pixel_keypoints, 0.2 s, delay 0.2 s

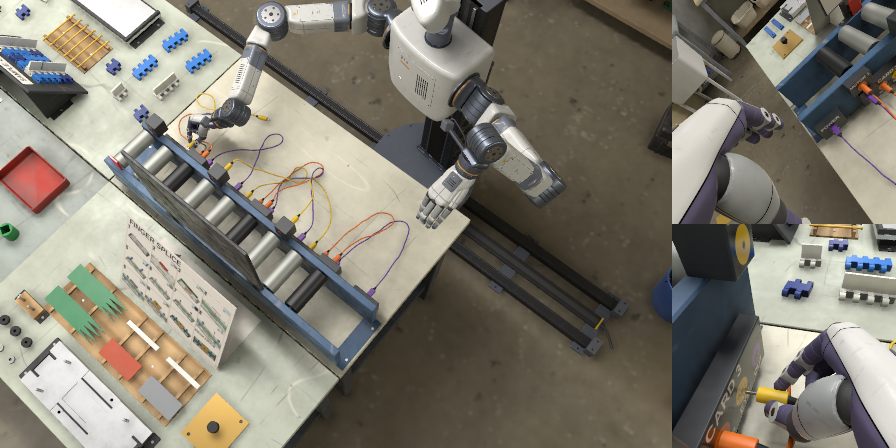R -466 -269 2097, -40 70 60, -71 -65 29, 2, tips 16 35 125, 16 60 126, 7 45 62, -10 43 56, -22 41 51. L 254 -53 1594, 3 38 93, 76 -62 22, 96, tips 15 12 123, 21 -106 124, 4 -106 125, -13 -107 122, -28 -104 102. Base. Camera 1880, -3 -38 -93

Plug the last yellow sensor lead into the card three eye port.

R366336499357380500355377498t501510497i502490497m500500500r500500500l500500500 L606435500 B500500500
